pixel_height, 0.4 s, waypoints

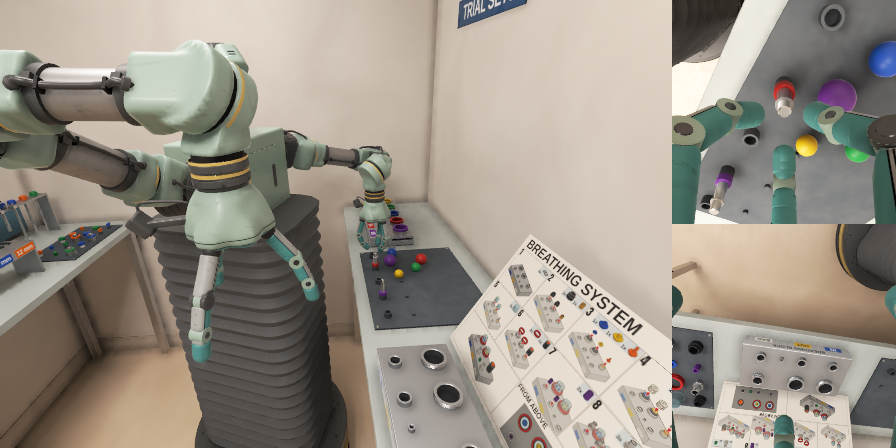R -124 246 354, 0 100 0, 31 0 95, 142, tips 0 -82 147, 71 41 147, -71 41 147. L 97 492 982, 0 100 0, 44 0 90, 32, tips 0 24 146, 21 -12 146, -21 -12 146. Base. Camera 583, -2 39 92, 100 5 0

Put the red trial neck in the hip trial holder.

R244301336500500500500 L374261030500500500501t500501500i500500500m500500500 B500500500
